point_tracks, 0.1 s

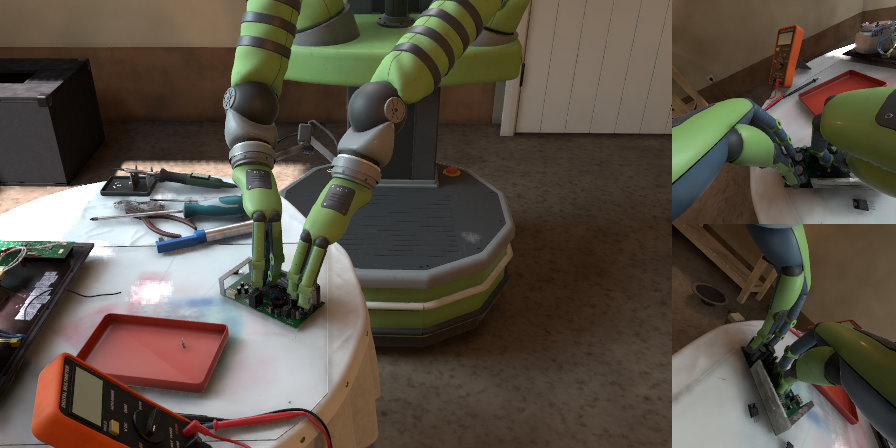R -101 73 988, -4 96 27, 16 27 -95, 0, tips 15 40 145, 25 47 145, 4 47 145. L -38 84 943, -22 84 49, 26 -43 86, 24, tips 15 -19 147, 24 -55 146, 6 -61 143. Camera 604, -2 -85 -52
0: (264.5, 191.8, 0.957)
1: (262.5, 272.8, 0.998)
2: (263.4, 277.6, 0.979)
3: (0.015, 0.040, 0.145)
4: (0.025, 0.047, 0.145)
5: (0.004, 0.047, 0.145)
10: (326.2, 209.4, 0.884)
11: (311.6, 277.5, 0.962)
12: (301.9, 294.3, 0.924)
13: (0.015, -0.019, 0.147)
14: (0.024, -0.055, 0.146)
15: (0.006, -0.061, 0.143)

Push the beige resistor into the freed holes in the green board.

0: (264.2, 187.5, 0.953)
1: (262.4, 268.8, 0.994)
2: (263.4, 273.6, 0.976)
3: (0.014, 0.036, 0.144)
4: (0.025, 0.046, 0.145)
5: (0.005, 0.046, 0.144)
10: (326.6, 213.2, 0.888)
11: (310.7, 283.5, 0.960)
12: (304.2, 294.6, 0.935)
13: (0.019, -0.057, 0.144)
14: (0.017, -0.024, 0.129)
15: (0.006, -0.048, 0.137)
